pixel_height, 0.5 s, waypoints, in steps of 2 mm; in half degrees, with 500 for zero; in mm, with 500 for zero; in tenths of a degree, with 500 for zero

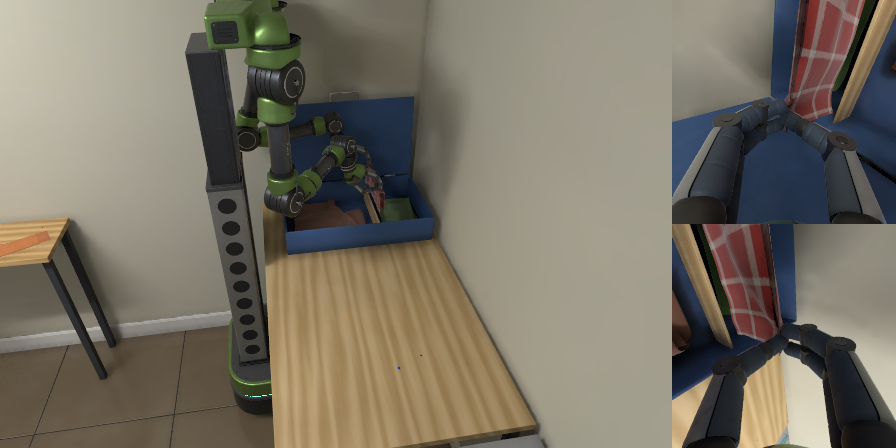R 149 954 1555, 79 60 13, 59 -80 10, 0, tips 0 -4 142, 12 6 144, -12 6 144. L 116 954 1754, 79 60 13, -59 80 -10, 0, tips 0 5 141, 12 -5 144, -12 -6 144. Base. Camera 1963, -1 59 81, 100 1 0

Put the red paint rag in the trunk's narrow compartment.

R414191486499501512500t500517490i500487494m500487493 L401166486499501512500t500484491i500512494m500513494 B500500500
